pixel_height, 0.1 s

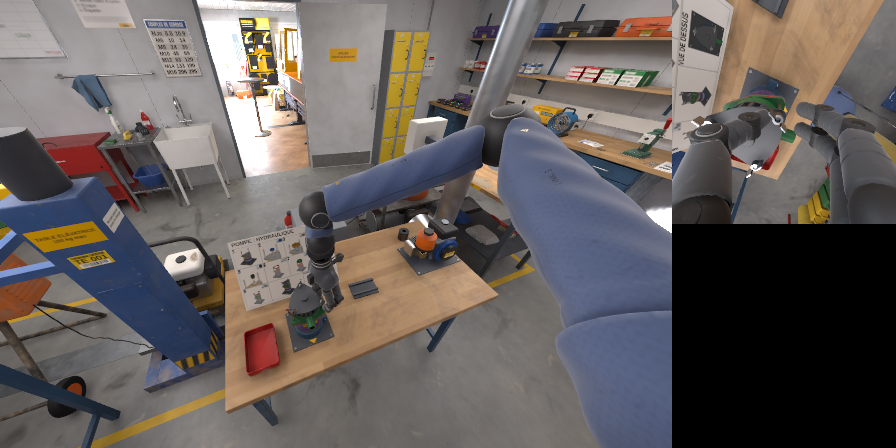R -41 668 424, 0 100 0, 66 0 -75, 32, tips 0 -29 177, 15 25 178, -15 25 178. Base. Camera 885, 0 63 77, 100 0 0

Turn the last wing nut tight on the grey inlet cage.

R329297216500500500501t500500500i500500500m500500500 B500500500
